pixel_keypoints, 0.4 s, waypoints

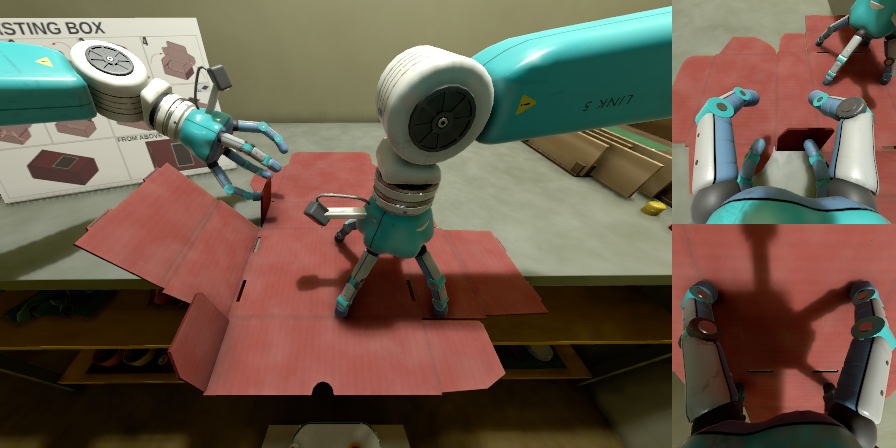R 66 66 316, -1 73 68, 70 -48 52, 126, tips 0 -84 116, 84 0 116, 0 84 116, -84 0 116. L -112 -90 375, 82 43 39, 40 6 -91, 72, tips 0 43 124, 43 0 123, 0 -42 123, -45 0 123. Base. Head 0 43. Camera 269, 0 -73 -68

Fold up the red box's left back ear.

R563478521512626514573534514t500502502i496500502m500490504r509500505 L396385565471437557457446556t500500500i500500500m500500500r502500500 B500500500
